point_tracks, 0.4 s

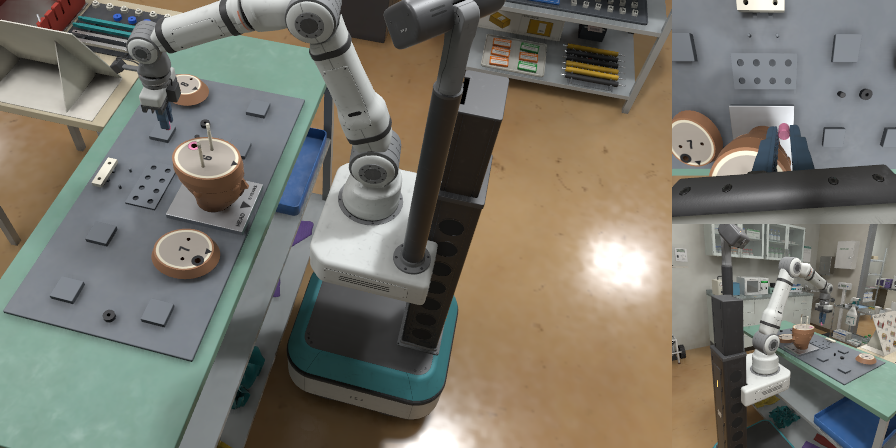R -401 -244 1534, -3 60 80, 16 -78 60, 13. Base. Camera 1293, 3 -61 -79
0: (155.7, 80.2, 1.438)
1: (163.2, 124.7, 1.524)
2: (167.6, 115.0, 1.544)
base: (0.000, 0.000, 0.000)

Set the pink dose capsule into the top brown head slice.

0: (175.4, 89.3, 1.410)
1: (182.0, 133.7, 1.497)
2: (187.0, 124.9, 1.514)
